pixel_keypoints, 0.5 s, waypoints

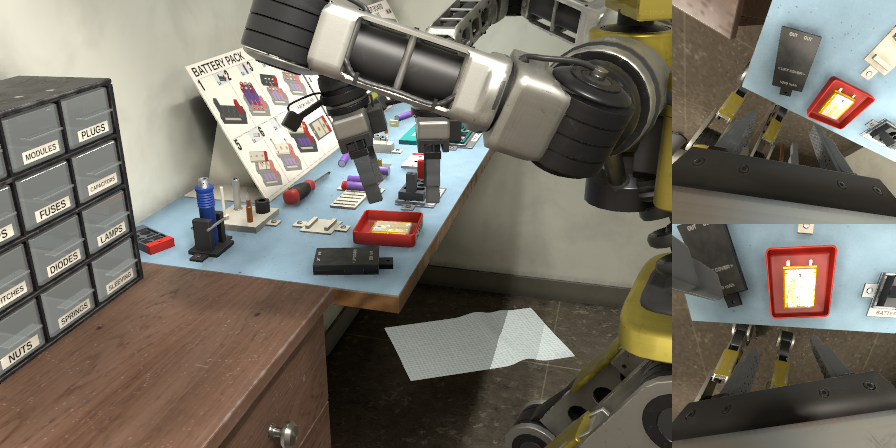R 154 -60 1161, 5 93 37, 7 -37 92, 71. L 57 -59 1081, 32 88 34, 7 -38 92, 76. Base. Camera 488, -5 -93 -37

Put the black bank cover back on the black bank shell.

done
